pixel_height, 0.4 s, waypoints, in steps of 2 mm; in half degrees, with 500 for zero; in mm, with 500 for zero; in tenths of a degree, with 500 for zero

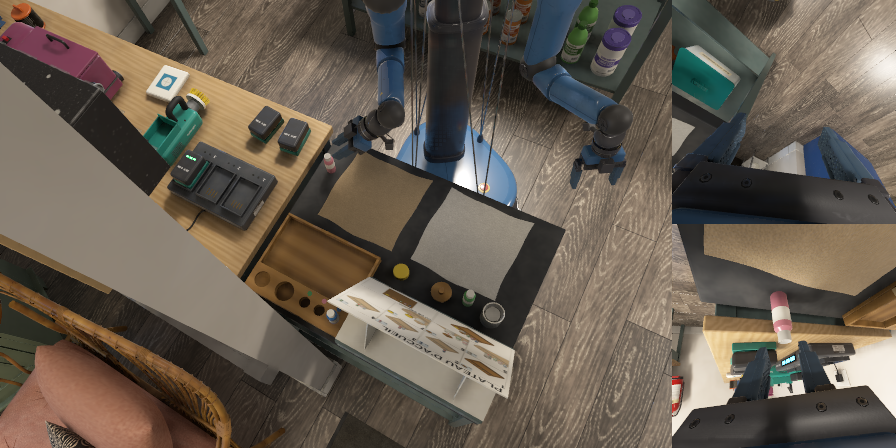R -183 1308 798, -74 67 -1, 1 0 -100, 38. L 533 1362 665, 1 97 -26, 100 0 4, 94. Base. Camera 2278, -13 91 39, 99 14 0

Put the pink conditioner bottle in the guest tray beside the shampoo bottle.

R329160454500500500514 L592180458 B500500500
